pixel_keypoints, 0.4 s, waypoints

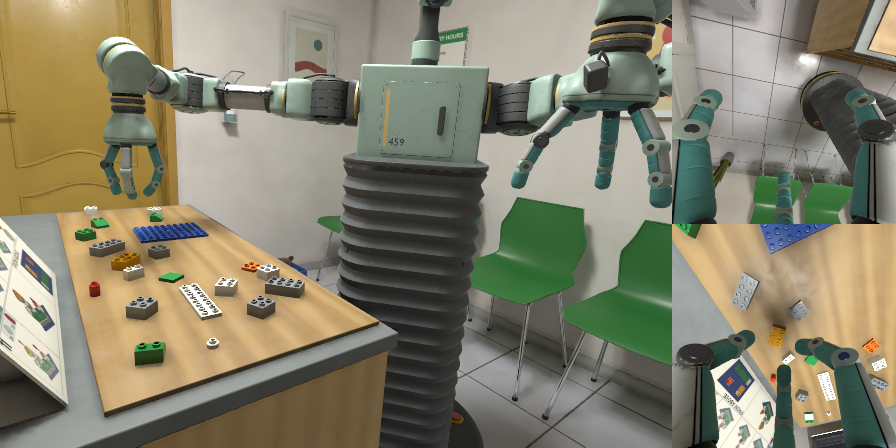R -404 -68 790, -4 97 23, 96 11 -27, 45, tips 0 -45 147, 20 12 147, -20 11 147. L 316 -50 488, -5 97 24, -97 -10 20, 142, tips 0 82 147, 71 -41 147, -71 -41 147. Base. Camera 298, 6 -97 -23

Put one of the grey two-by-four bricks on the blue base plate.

R271410562263492561290498560i500500500m500500500 B500500500
